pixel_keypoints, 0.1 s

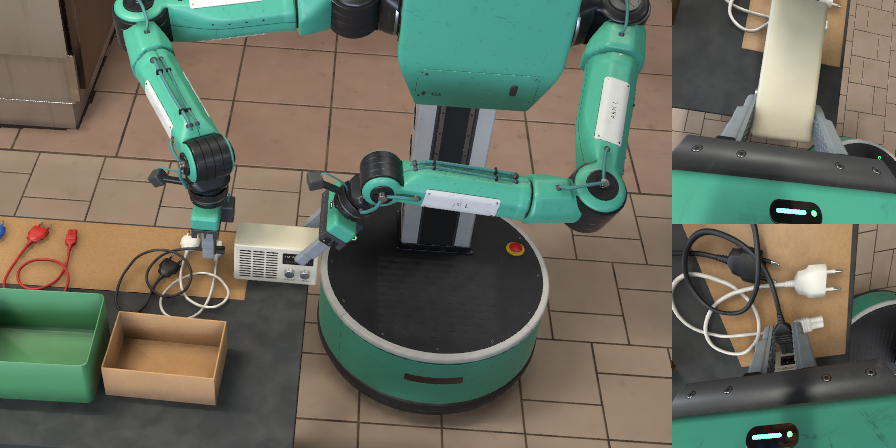R -228 40 1798, -7 72 69, 4 -69 72, 19. L -56 36 1773, -63 54 56, 4 -69 72, 60. Camera 1336, 5 -72 -69

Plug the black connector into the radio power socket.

R375460501376538504377527497 L510473500469508498466549502
